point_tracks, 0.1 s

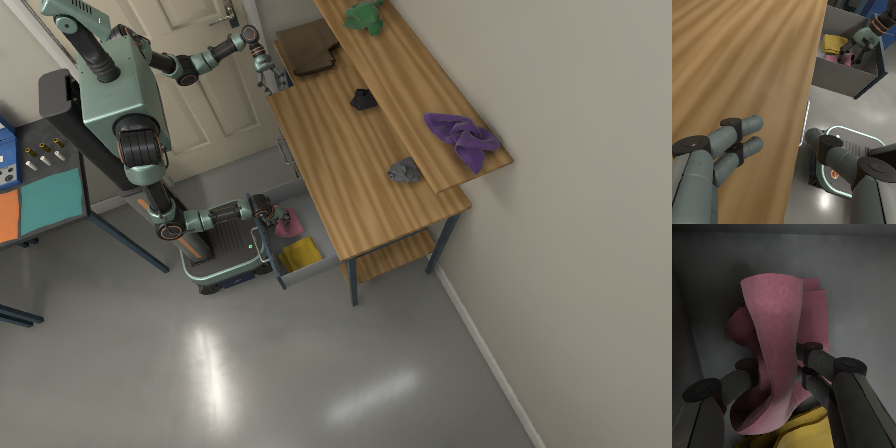R -230 -11 1675, 26 25 93, 89 -44 -13, 10, tips 0 -21 146, 12 7 146, -12 6 147. L -265 -587 1683, 39 87 31, -82 48 -31, 39, tips 0 29 146, 12 -28 146, -12 -28 146. Base. Camera 2148, -6 -44 -90
0: (270.6, 213.1, 1.563)
1: (279.1, 222.1, 1.677)
2: (285.2, 219.0, 1.673)
3: (0.000, -0.021, 0.146)
4: (0.012, 0.007, 0.146)
5: (-0.012, 0.006, 0.147)
10: (261.9, 61.1, 1.645)
11: (268.4, 91.1, 1.673)
12: (280.2, 86.0, 1.692)
13: (0.000, 0.029, 0.146)
14: (0.012, -0.028, 0.146)
15: (-0.012, -0.028, 0.146)
base: (0.000, 0.000, 0.000)

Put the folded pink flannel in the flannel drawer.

0: (270.9, 213.7, 1.565)
1: (280.0, 222.3, 1.678)
2: (284.1, 220.3, 1.676)
3: (0.000, -0.008, 0.142)
4: (0.012, 0.000, 0.143)
5: (-0.012, -0.002, 0.144)
10: (261.9, 61.1, 1.645)
11: (268.4, 91.1, 1.673)
12: (280.3, 85.9, 1.692)
13: (0.000, 0.029, 0.145)
